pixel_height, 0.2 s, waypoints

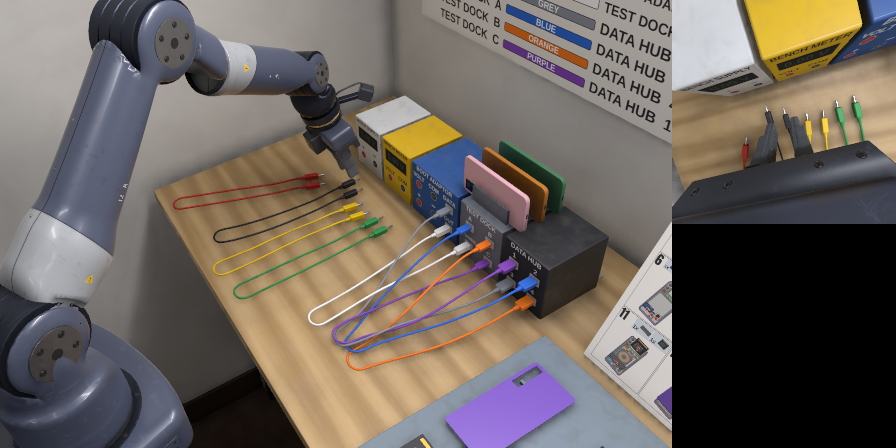R -44 699 959, 25 96 14, 50 0 -87, 22. Camera 771, -6 66 75, 100 9 0

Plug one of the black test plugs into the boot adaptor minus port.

R346172057500502500500
